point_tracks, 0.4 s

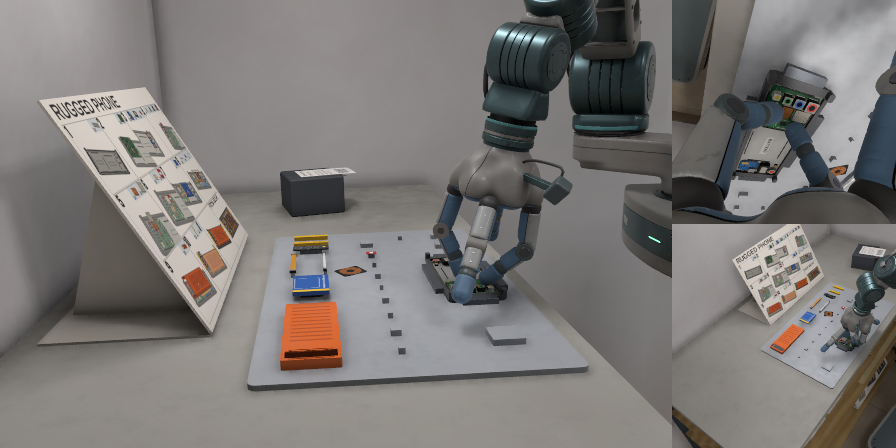R 174 57 790, -16 94 31, -93 -25 29, 11, tips 0 -15 157, 124 0 138, 0 15 157, -124 0 138. Camera 286, -4 -97 -24
0: (497.3, 176.5, 0.753)
1: (487.0, 272.2, 0.786)
2: (462.4, 265.5, 0.795)
3: (0.000, -0.015, 0.157)
4: (0.124, 0.000, 0.138)
5: (0.000, 0.015, 0.157)
6: (-0.124, 0.000, 0.138)

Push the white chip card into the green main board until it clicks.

0: (496.6, 176.5, 0.758)
1: (487.4, 272.5, 0.788)
2: (460.8, 267.4, 0.790)
3: (0.000, -0.016, 0.157)
5: (0.000, 0.016, 0.158)
6: (-0.124, 0.000, 0.139)
